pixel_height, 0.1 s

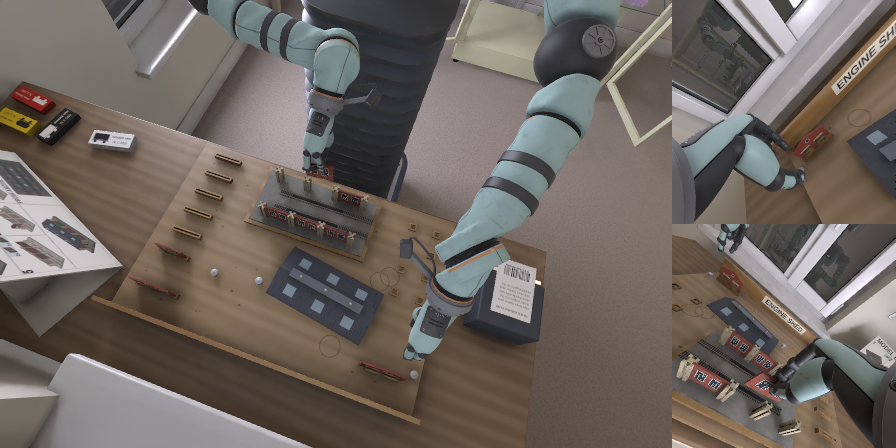R -6 614 391, 4 99 -12, -47 -9 -88, 0, tips 12 31 105, 18 40 105, 4 45 105. L 150 610 62, 0 100 0, 33 0 94, 20, tips 13 -17 104, 13 -62 106, 6 -36 62. Base. Camera 758, 4 92 40, 100 -4 0

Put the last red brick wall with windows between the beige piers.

R320170131499501500500t503514495i499493497m500496499 L410337147500500500501t500500500i500500500m500500499 B500500500
